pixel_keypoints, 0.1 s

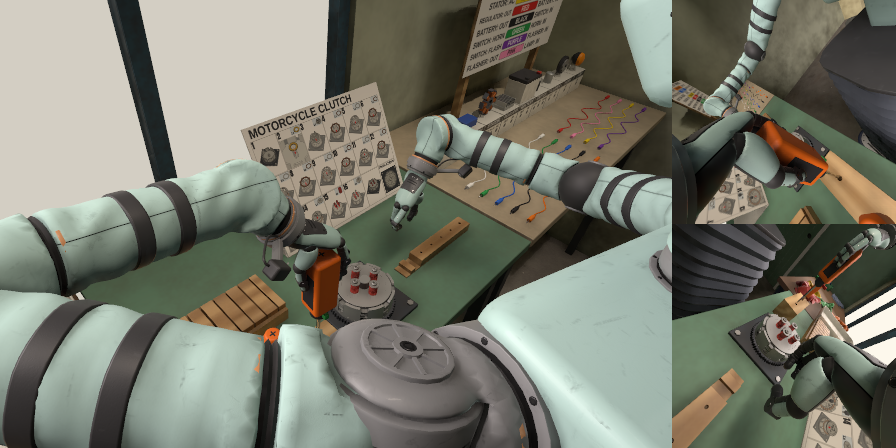R 145 2 923, -6 76 65, -65 47 -60, 15, tips 14 20 91, 14 59 92, 5 36 62. L -22 77 617, -4 76 64, -83 33 -44, 36, tips 13 -14 105, 21 -63 106, 6 -62 105. Base. Camera 709, 6 -76 -65

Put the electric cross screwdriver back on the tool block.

R576431500571493502560507498t500500499i500500500m500500500 L485482500471587507496570495t503474494i499513497m499512496 B500500500
